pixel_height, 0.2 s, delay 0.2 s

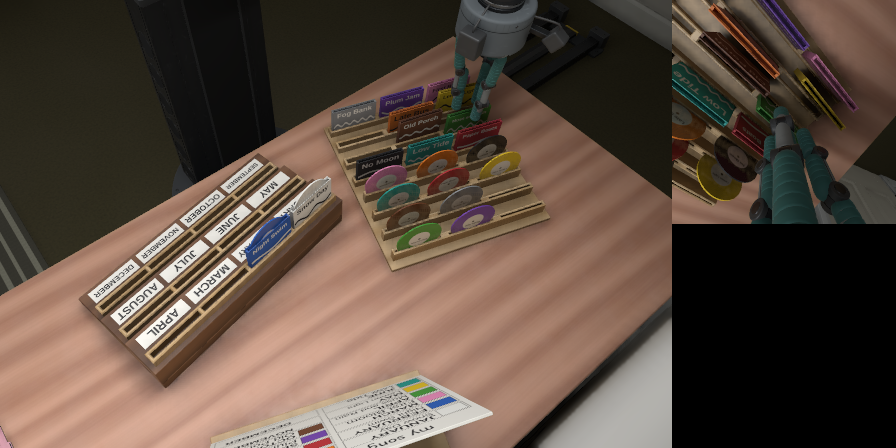R 221 691 678, -1 100 1, -35 -1 94, 26. Base. Camera 764, 0 84 54, 100 0 0

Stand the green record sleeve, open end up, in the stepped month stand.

R467111052 B500500500
